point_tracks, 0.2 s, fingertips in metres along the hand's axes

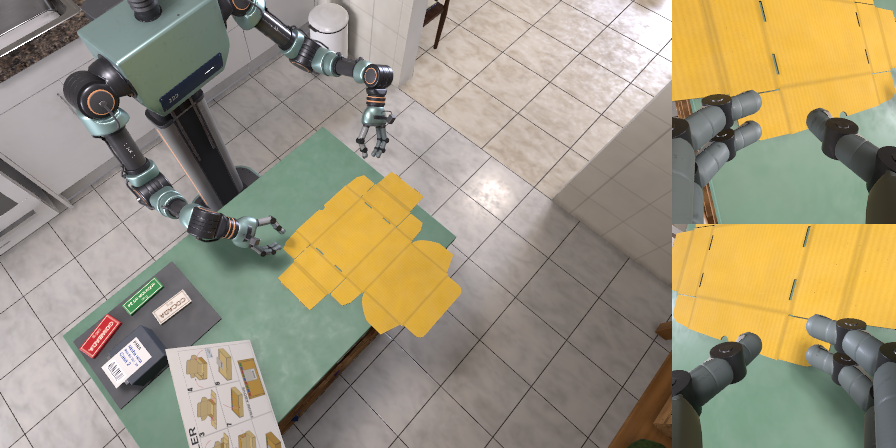R -174 43 1201, 71 20 68, -36 93 11, 30, tips 0 -24 146, 12 23 147, -12 23 147. L 114 -231 1320, -6 93 36, -79 17 -59, 30, tips 0 24 146, 12 -23 147, -12 -23 147. Base. Camera 1251, -1 -41 -91
0: (241.2, 230.0, 1.120)
1: (279.2, 229.7, 1.199)
2: (273.4, 245.2, 1.204)
3 thumb: (0.000, -0.024, 0.146)
4 index: (0.012, 0.023, 0.147)
5 middle: (-0.012, 0.023, 0.147)
10: (373.6, 113.9, 1.277)
11: (364.2, 152.3, 1.305)
12: (375.6, 151.3, 1.335)
13 thumb: (0.000, 0.024, 0.146)
14 index: (0.012, -0.023, 0.147)
15 middle: (-0.012, -0.023, 0.147)
base: (0.000, 0.000, 0.000)

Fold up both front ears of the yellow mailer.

0: (249.2, 232.0, 1.159)
1: (284.4, 235.3, 1.241)
2: (277.4, 249.8, 1.243)
10: (369.9, 125.2, 1.306)
11: (363.2, 162.8, 1.343)
12: (374.4, 160.1, 1.371)
